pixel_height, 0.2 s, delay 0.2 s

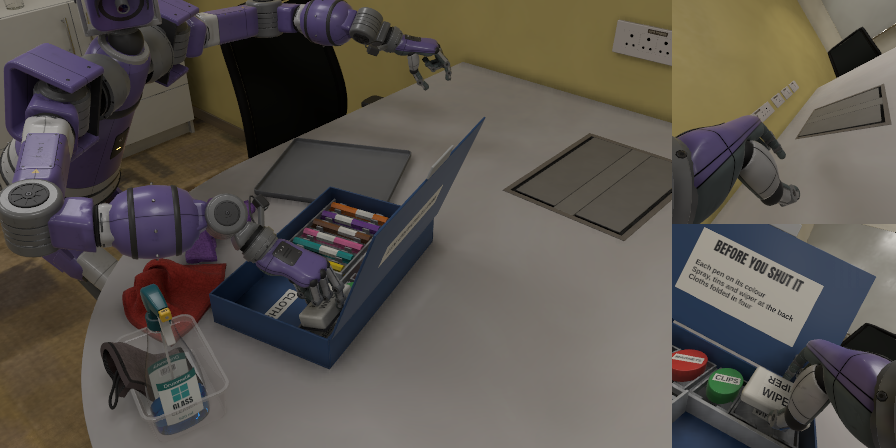R -54 761 894, 30 95 3, 84 -25 -49, 29, tips 15 16 125, 15 76 125, 6 45 63, -10 42 56. L 222 679 1633, 40 92 -2, -92 40 6, 27, tips 15 -18 125, 15 -76 126, 6 -44 74, -10 -40 66. Base. Camera 847, -2 56 83, 100 4 0

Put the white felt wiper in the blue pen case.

R324302081500500500485t502516497i501486498m500500500r500501500 L435079168t500500500i500500500m500500500r500500500 B500500500
